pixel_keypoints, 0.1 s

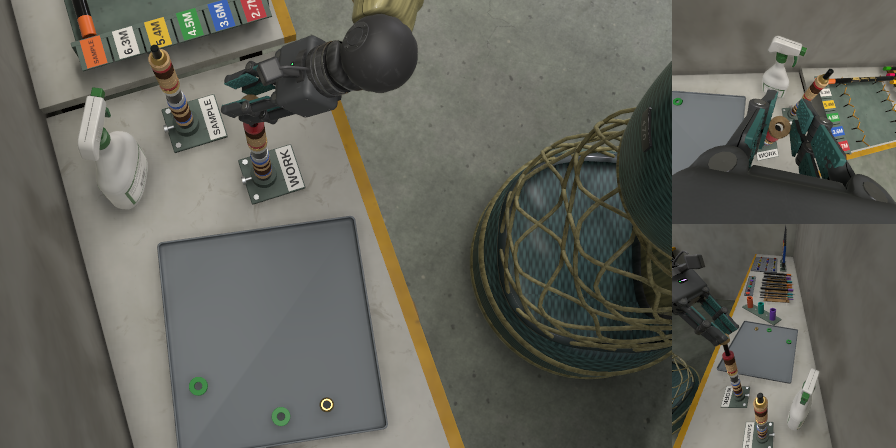R -118 -166 1091, -72 11 68, 8 -97 24, 28. Camera 1371, 2 -24 -97

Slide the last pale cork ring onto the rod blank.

R473285508410327510411305504
